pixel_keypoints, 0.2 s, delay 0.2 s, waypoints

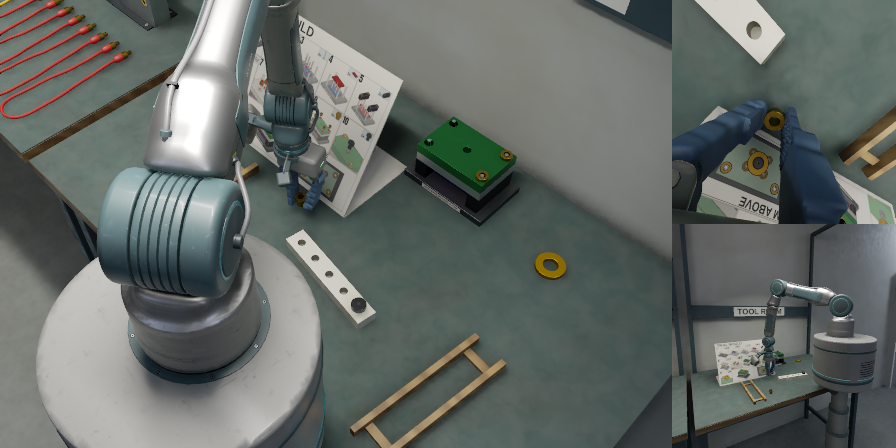R -79 -53 1461, 0 62 79, -89 -35 28, 23. Base. Camera 1156, 0 -62 -79

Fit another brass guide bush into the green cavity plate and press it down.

R479395482489464483472455482 B500500500
